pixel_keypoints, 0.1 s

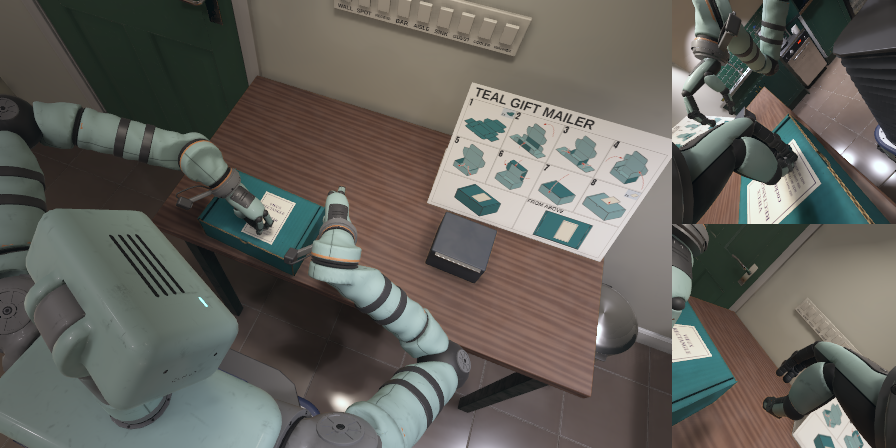R -1 -23 838, 2 8 100, 10 -99 8, 31, tips 12 18 104, 18 61 106, 4 61 105. L -168 9 905, 6 52 85, -90 -34 27, 0, tips 11 -39 101, 19 -44 106, 3 -43 105. Base. Camera 1686, 2 -49 -87

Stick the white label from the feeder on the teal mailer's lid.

R497469500497502500500459500t500500500i500500500m499501501 L398438475411487477419492476t500506501i500497500m500496501 B500500500
